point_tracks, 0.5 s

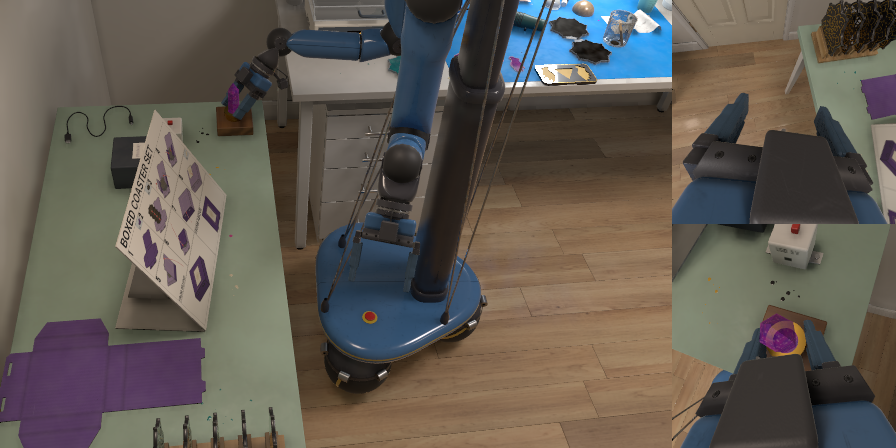R -285 -321 1994, -61 76 22, -58 -62 53, 54. L 83 106 1364, -18 98 7, -98 -19 10, 94. Base. Camera 1288, 6 -69 -72
0: (257.2, 72.1, 1.967)
1: (238.8, 114.3, 1.974)
2: (225.5, 100.2, 2.013)
10: (390.7, 216.8, 1.356)
11: (349.4, 272.9, 1.370)
12: (408.4, 284.8, 1.359)
base: (0.000, 0.000, 0.000)

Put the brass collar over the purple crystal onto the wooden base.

0: (261.6, 83.4, 1.940)
1: (231.3, 115.3, 1.977)
2: (233.4, 101.3, 2.021)
10: (389.6, 216.5, 1.356)
11: (348.4, 272.7, 1.370)
12: (407.4, 284.4, 1.359)
